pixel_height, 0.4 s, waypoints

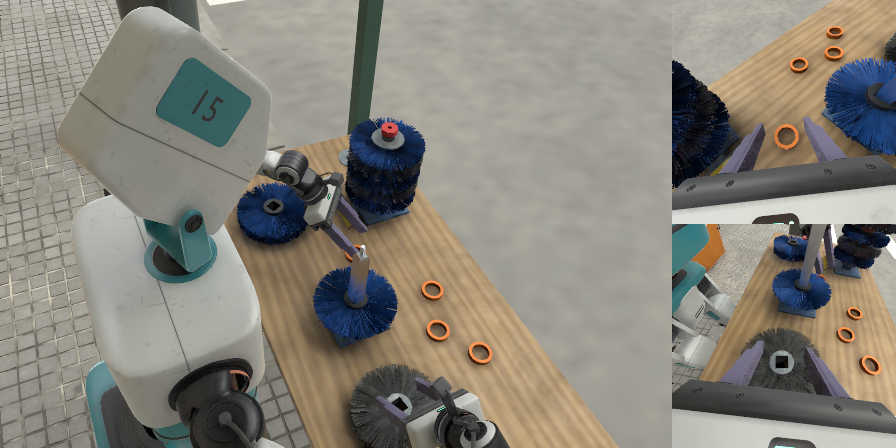R 178 977 451, -32 71 63, 89 0 46, 75. L 110 1019 864, 63 77 -14, -22 0 -97, 72. Base. Camera 1078, 4 74 67, 100 -6 0

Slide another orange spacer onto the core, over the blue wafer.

R401394101 L355250019500500500500
